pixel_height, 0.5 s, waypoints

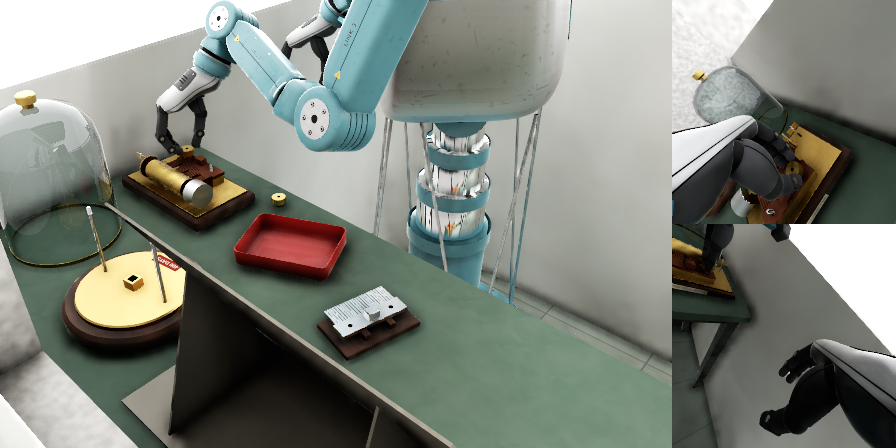R -68 522 1274, 0 100 0, -98 0 22, 55, tips 15 12 124, 21 82 126, 4 82 125. L -273 539 1028, 0 100 0, 84 1 54, 19, tips 16 -29 124, 24 -63 125, 6 -64 125. Base. Camera 617, -1 57 82, 100 1 0

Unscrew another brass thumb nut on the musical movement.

R305079095500500500501t500499500i500501500m500500500 L184140083500601499512t499505500i500493500m500494500 B500500500
